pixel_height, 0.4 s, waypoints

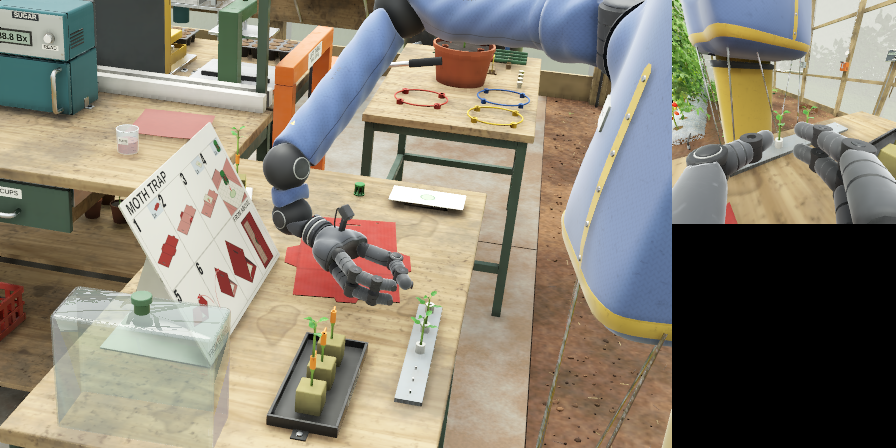R 155 807 1499, 72 16 -68, -69 0 -72, 25, tips 0 -25 176, 15 23 178, -15 23 178. Base. Camera 879, 3 42 91, 100 -7 0

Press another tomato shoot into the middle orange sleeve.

R393293052501496501501t500500500i500501501m500500500 B500500500
